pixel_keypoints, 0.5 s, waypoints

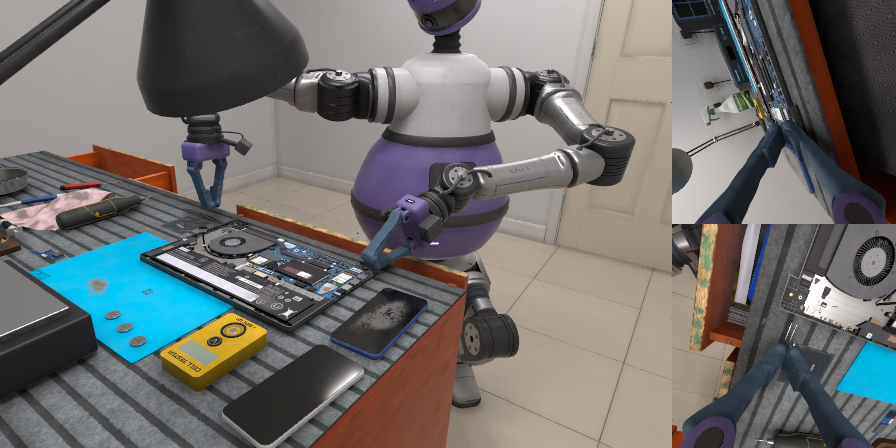R -252 -45 956, 0 95 30, -53 26 -81, 0. L 58 56 761, -73 57 -38, 30 76 58, 0. Camera 1126, 1 -92 -38

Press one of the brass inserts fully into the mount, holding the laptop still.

R382378493396469470390471467 L584491500537562501533548501
